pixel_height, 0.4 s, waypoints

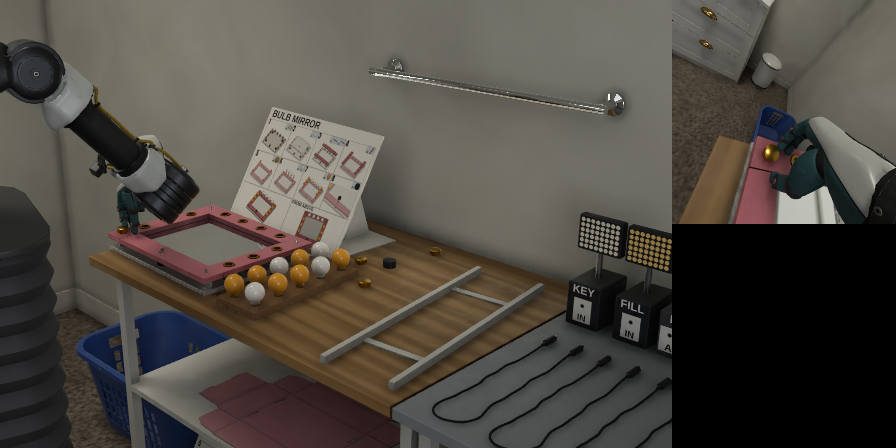R -481 719 2018, 0 100 0, -46 0 89, 32, tips 15 22 124, 23 69 125, 6 70 125, -10 40 66, -22 39 60. Base. Camera 779, 0 34 94, 100 1 0

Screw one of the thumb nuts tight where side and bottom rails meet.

R122225059500500500502t500500500i500502500m500500500r500500500l500500500 B500500500
